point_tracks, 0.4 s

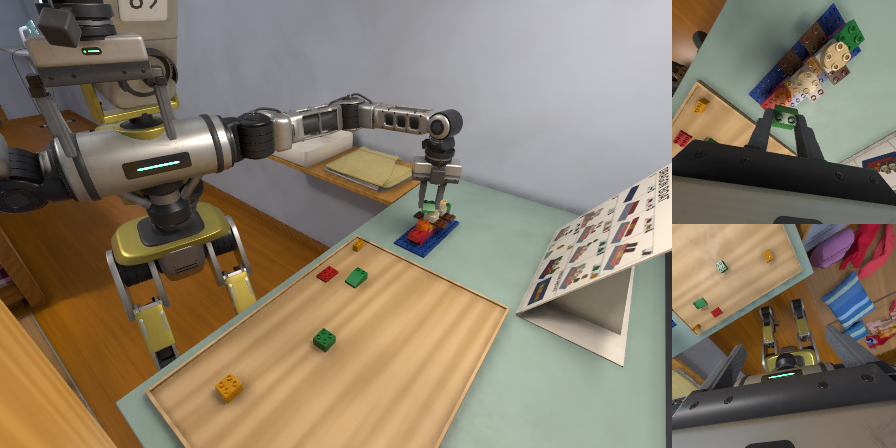R -289 -117 446, -1 83 56, -83 30 -47, 110. L 246 -54 869, -2 83 55, 99 10 -11, 30. Base. Camera 563, 1 -83 -56
0: (84.9, 34.8, 0.379)
1: (172.2, 128.6, 0.476)
2: (62.9, 145.9, 0.415)
10: (436.7, 159.8, 0.803)
11: (437.8, 203.3, 0.867)
12: (418.4, 201.6, 0.872)
base: (0.000, 0.000, 0.000)

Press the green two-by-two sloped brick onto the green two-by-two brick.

0: (85.0, 34.9, 0.379)
1: (172.3, 128.7, 0.476)
2: (62.9, 145.9, 0.415)
10: (451.9, 148.1, 0.865)
11: (446.4, 189.5, 0.928)
12: (439.4, 187.7, 0.936)
